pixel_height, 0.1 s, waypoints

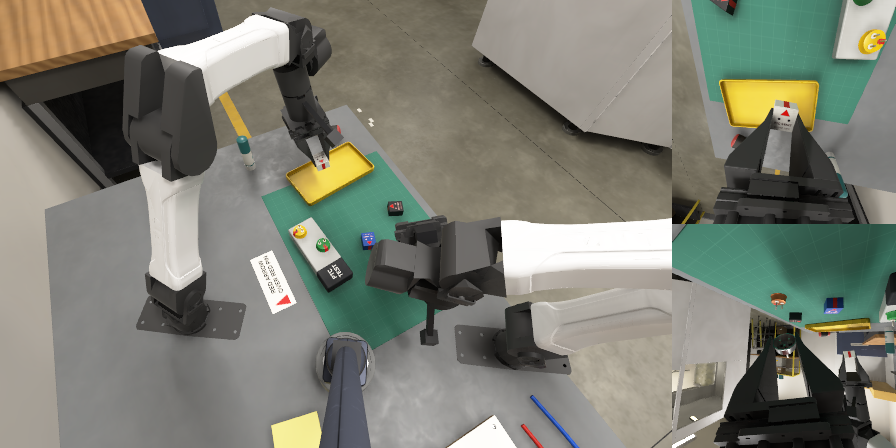R 155 542 263, 7 64 77, -98 20 -8, 28. L -33 518 482, 17 99 -3, -91 14 -39, 27. Camera 631, 0 85 53, 100 0 0

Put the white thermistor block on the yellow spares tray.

R416288062487513515497 L325155086501499506495
